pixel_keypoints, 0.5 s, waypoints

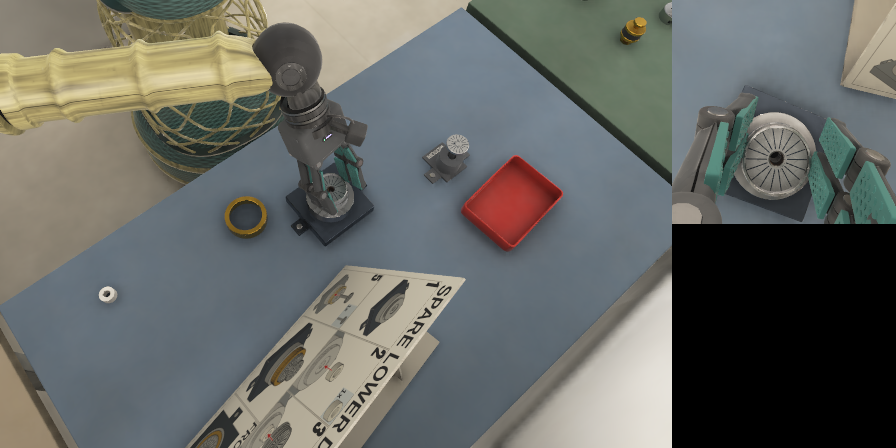R 1 -58 772, 27 63 73, -69 65 -31, 53. Camera 776, 4 -39 -92

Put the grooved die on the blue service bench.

R462314455500392458475426463
